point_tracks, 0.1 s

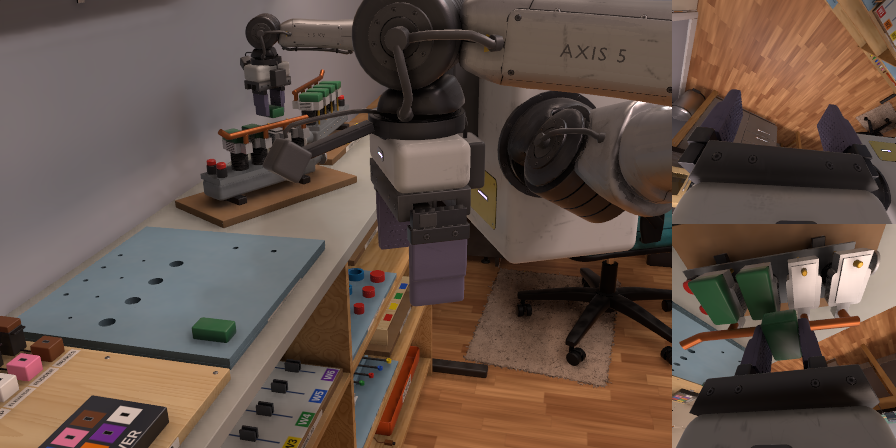R -151 -265 1670, 5 93 37, 71 -29 64, 34. L 64 26 569, 5 93 37, -16 -36 92, 94. Base. Camera 1476, -5 -93 -37
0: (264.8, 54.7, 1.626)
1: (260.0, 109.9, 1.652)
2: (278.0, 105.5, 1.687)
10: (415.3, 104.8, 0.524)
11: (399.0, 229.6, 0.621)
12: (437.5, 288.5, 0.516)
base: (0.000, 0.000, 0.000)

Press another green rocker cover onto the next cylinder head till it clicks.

0: (266.8, 55.2, 1.657)
1: (267.6, 107.9, 1.696)
2: (274.3, 106.3, 1.708)
10: (415.3, 104.7, 0.524)
11: (399.1, 229.6, 0.621)
12: (437.6, 288.5, 0.516)
